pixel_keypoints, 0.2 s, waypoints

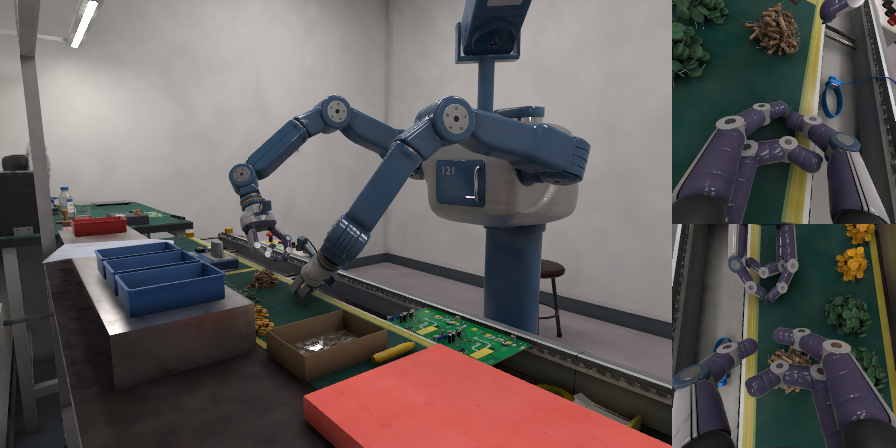R -158 89 1043, 36 88 -32, -79 11 -61, 8, tips 0 -37 139, 12 -3 139, -12 -22 98. L -77 157 991, -42 55 72, 67 -34 65, 0, tips 0 10 142, 12 -4 145, -12 22 98. Camera 394, -1 -99 -15

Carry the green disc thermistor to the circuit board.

R421489500441551502429555498t500501500i500500501m500500500 L487562500470595500464601500t500498499i500500499m500500500
